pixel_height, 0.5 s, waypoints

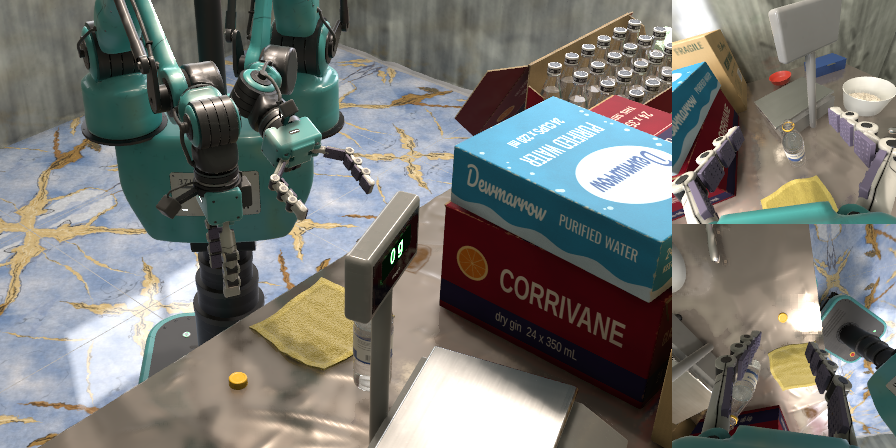R -173 908 1249, 0 100 0, -35 0 94, 68. L 2 831 1323, 55 36 -75, -81 0 -59, 116. Camera 1137, 0 55 84, 100 0 0

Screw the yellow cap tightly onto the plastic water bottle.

R229273223500488500498 L341214286499498499500
